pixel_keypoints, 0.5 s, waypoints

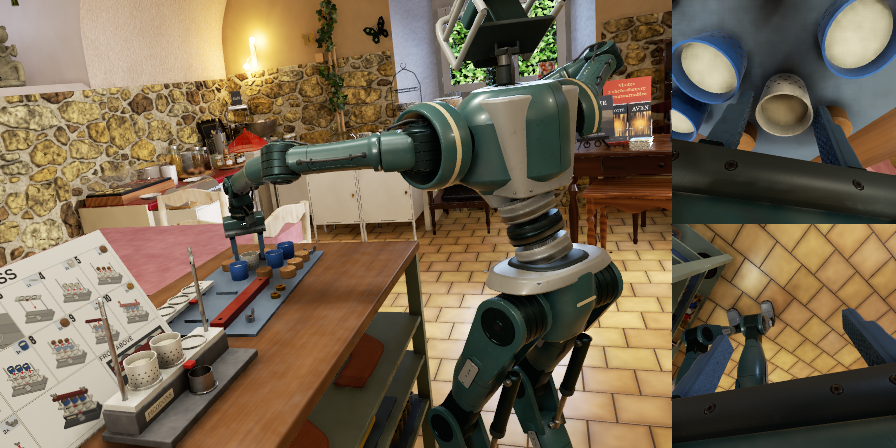R 522 -135 1703, 13 96 25, 84 -24 48, 110. L -242 89 1552, 10 92 38, -97 17 -16, 60. Base. Camera 1341, -13 -96 -25

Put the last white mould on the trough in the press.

L406487499402548500425543499 B500500500
